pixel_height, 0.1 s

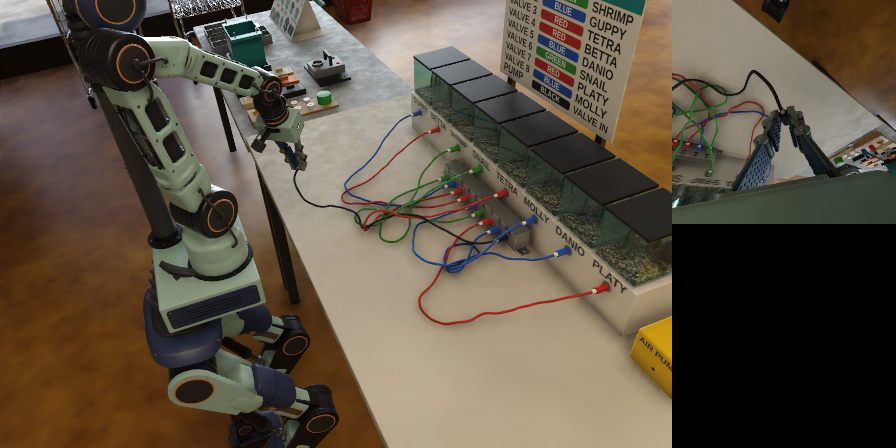R -180 769 1205, 12 93 33, -94 0 35, 13. Base. Camera 929, -7 63 77, 99 10 0

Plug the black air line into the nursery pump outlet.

R304153199499517500487 B500500500
